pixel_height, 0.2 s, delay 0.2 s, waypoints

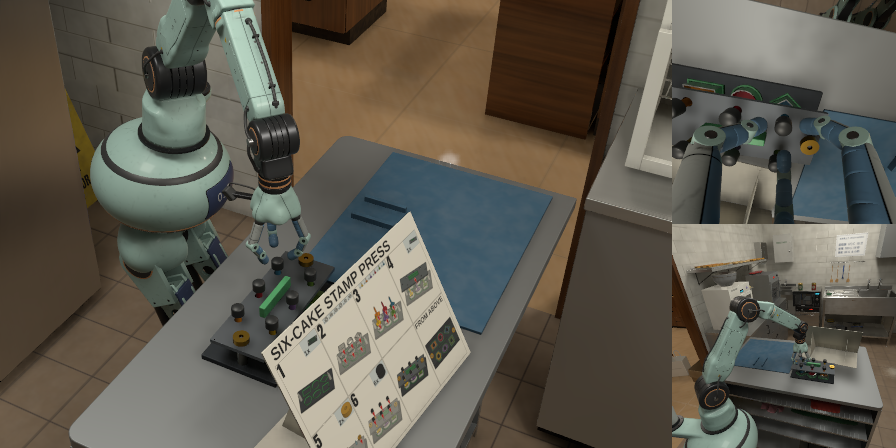R -93 1092 1337, 0 100 -1, 72 1 69, 42, tips 0 -30 146, 25 15 146, -25 15 145. Base. Camera 1211, 1 61 79, 100 -2 0

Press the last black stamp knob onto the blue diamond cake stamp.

R264226172501518500508t500496501i504502501m497502501 B500500500
